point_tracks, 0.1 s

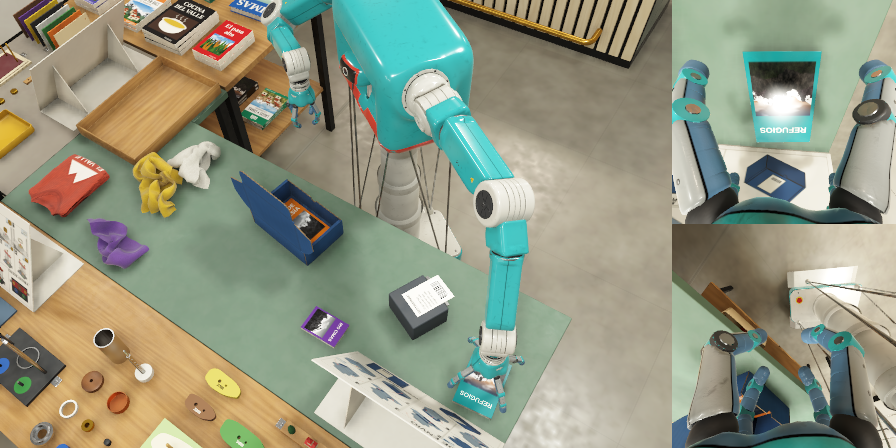R -97 -333 1898, 8 62 78, 86 36 -37, 53, tips 0 -33 123, 34 0 123, 0 33 123, -33 0 123. L 359 360 1448, 9 57 82, 96 -28 9, 126, tips 0 90 112, 90 0 112, 0 -90 112, -90 0 112. Base. Camera 1501, -8 -56 -82
0: (299.3, 86.6, 1.804)
1: (294.2, 113.4, 1.912)
2: (313.8, 120.4, 1.885)
3: (0.000, -0.033, 0.123)
4: (0.034, 0.000, 0.123)
5: (0.000, 0.033, 0.123)
6: (-0.033, 0.000, 0.123)
10: (491.1, 353.8, 1.350)
11: (513.2, 364.5, 1.455)
12: (456.3, 382.9, 1.441)
13: (0.000, 0.090, 0.112)
14: (0.090, 0.000, 0.112)
15: (0.000, -0.090, 0.112)
16: (-0.090, 0.000, 0.112)
base: (0.000, 0.000, 0.000)

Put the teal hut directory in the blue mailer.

0: (299.3, 86.7, 1.804)
1: (294.3, 113.5, 1.911)
2: (313.8, 120.5, 1.884)
10: (488.8, 359.0, 1.384)
11: (510.6, 369.2, 1.489)
12: (454.9, 387.2, 1.475)
